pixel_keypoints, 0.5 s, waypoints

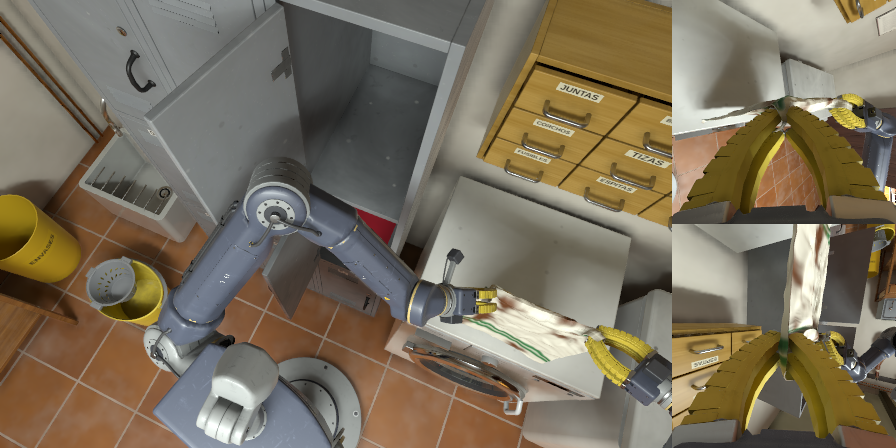R 567 245 966, -57 -55 61, -80 54 -26, 0. L 347 169 989, 82 8 56, 57 -3 -82, 0. Camera 2229, -1 -39 -92

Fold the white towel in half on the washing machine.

R808725500 L616611500656611497647609503
